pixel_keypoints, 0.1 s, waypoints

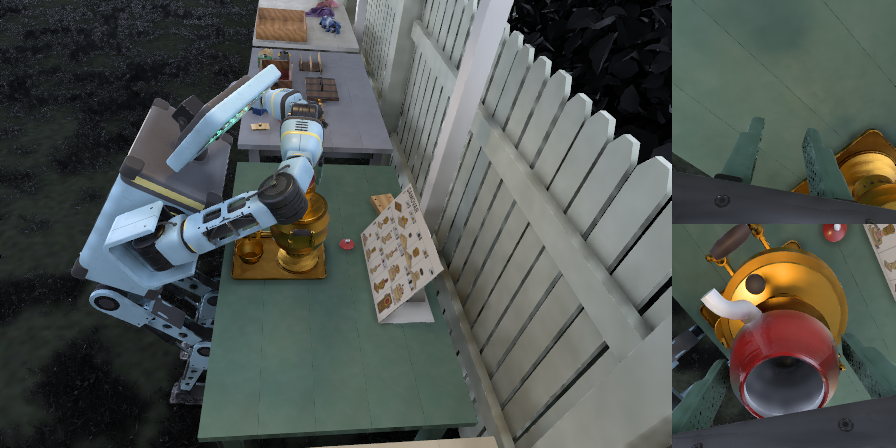R -108 -149 1318, -9 74 67, 96 24 -13, 100. L -113 -247 1657, -9 74 67, 57 59 -57, 36. Base. Camera 1155, 9 -74 -67

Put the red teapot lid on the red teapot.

R467369489447413489484425489 L475372497477418498470407498 B500500500
